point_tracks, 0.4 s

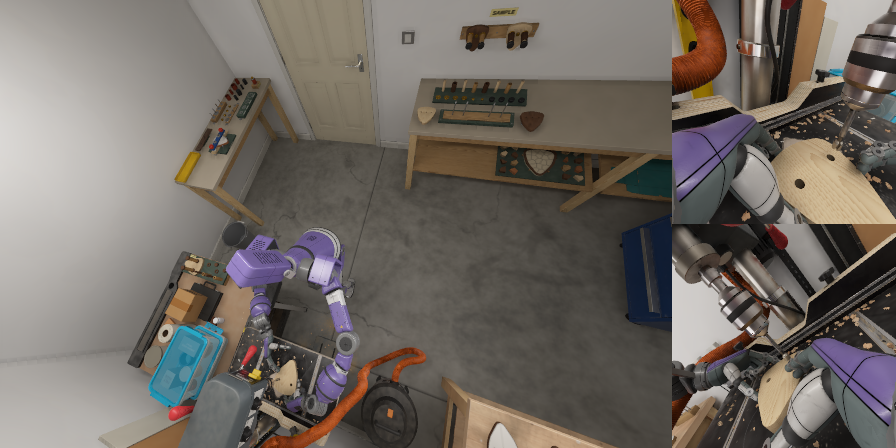R -273 696 1240, 90 44 -8, -45 87 -22, 96, tips 15 -12 123, 21 106 124, 4 106 125, -13 107 122. L -222 827 1202, -31 -11 95, 68 -72 14, 53, tips 13 0 125, 14 -93 127, 6 -43 68, -10 -40 60. Base. Camera 1553, -21 -37 -90
0: (262.0, 346.5, 1.250)
1: (287.6, 346.7, 1.252)
2: (276.5, 368.9, 1.227)
3: (0.015, -0.012, 0.123)
4: (0.021, 0.106, 0.124)
5: (0.004, 0.106, 0.125)
6: (-0.013, 0.107, 0.122)
10: (294.1, 408.2, 1.088)
11: (295.7, 382.1, 1.206)
12: (285.5, 393.9, 1.197)
13: (0.013, 0.000, 0.125)
14: (0.014, -0.093, 0.127)
15: (0.006, -0.043, 0.068)
16: (-0.010, -0.040, 0.060)
base: (0.000, 0.000, 0.000)

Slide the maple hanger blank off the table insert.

0: (261.5, 346.9, 1.242)
1: (287.3, 346.8, 1.244)
2: (276.2, 369.4, 1.218)
3: (0.015, -0.013, 0.123)
5: (0.004, 0.107, 0.125)
6: (-0.012, 0.106, 0.122)
10: (293.3, 408.5, 1.081)
11: (294.0, 383.4, 1.198)
12: (285.7, 392.9, 1.191)
13: (0.017, -0.003, 0.125)
14: (0.015, -0.090, 0.127)
15: (0.006, -0.044, 0.064)
16: (-0.010, -0.041, 0.058)
